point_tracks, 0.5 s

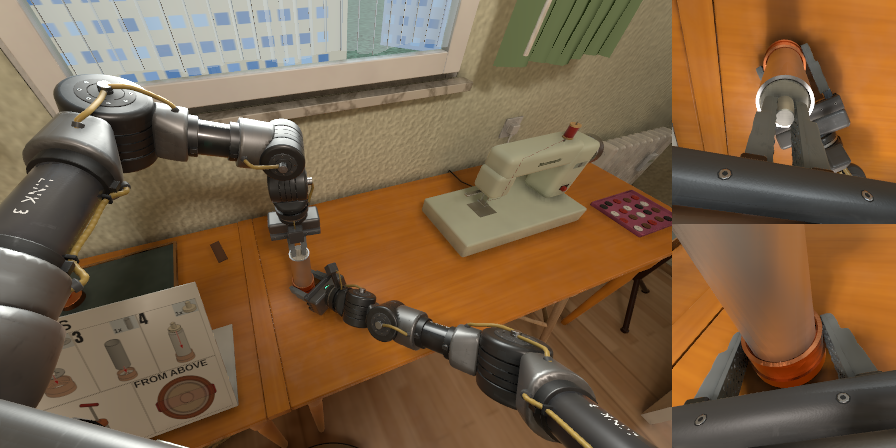R -94 165 795, -72 -16 68, 63 -56 54, 64. L -93 66 688, 0 70 71, 98 -14 14, 14. Base. Camera 1462, 0 -70 -71
0: (331.9, 294.3, 0.714)
1: (291.8, 290.4, 0.772)
2: (312.1, 270.9, 0.818)
10: (292.2, 214.5, 0.602)
11: (304.4, 248.2, 0.691)
12: (290.6, 250.4, 0.686)
base: (0.000, 0.000, 0.000)

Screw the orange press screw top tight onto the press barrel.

0: (331.9, 294.3, 0.714)
1: (293.6, 288.7, 0.776)
2: (310.5, 272.5, 0.814)
10: (292.2, 215.2, 0.604)
11: (306.8, 248.3, 0.693)
12: (288.3, 251.2, 0.687)
